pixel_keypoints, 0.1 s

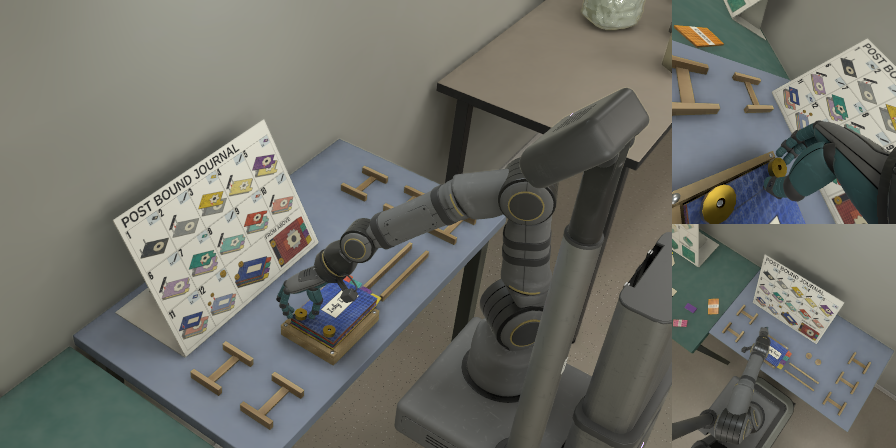R -66 169 1663, -3 76 64, -99 -11 9, 28, tips 12 19 104, 18 60 105, 3 60 106. Base. Camera 1264, 4 -76 -64

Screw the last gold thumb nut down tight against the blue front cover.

R464562499477629502452632497t500500500i500500500m500500500 B500500500
